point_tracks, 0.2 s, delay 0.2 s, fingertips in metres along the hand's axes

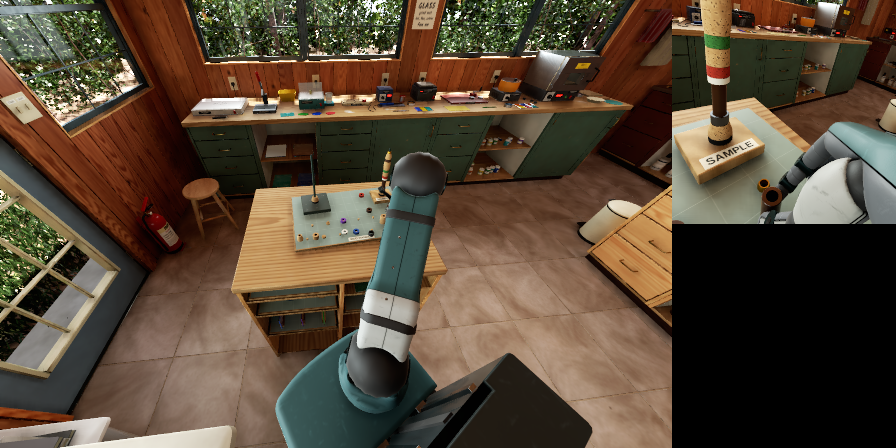R 241 -70 1001, -32 32 89, 79 -44 44, 5, tips 15 31 124, 16 58 126, 7 44 70. Base. Camera 723, 0 -70 -71
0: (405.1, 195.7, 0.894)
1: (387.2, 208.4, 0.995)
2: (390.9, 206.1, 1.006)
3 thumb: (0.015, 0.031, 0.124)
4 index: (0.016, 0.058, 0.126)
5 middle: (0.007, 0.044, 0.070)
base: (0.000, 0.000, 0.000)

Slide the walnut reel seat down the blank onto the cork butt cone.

0: (405.4, 194.5, 0.889)
1: (387.8, 207.1, 0.992)
2: (390.9, 205.3, 1.001)
3 thumb: (0.017, 0.045, 0.120)
4 index: (0.018, 0.044, 0.121)
5 middle: (0.007, 0.044, 0.066)
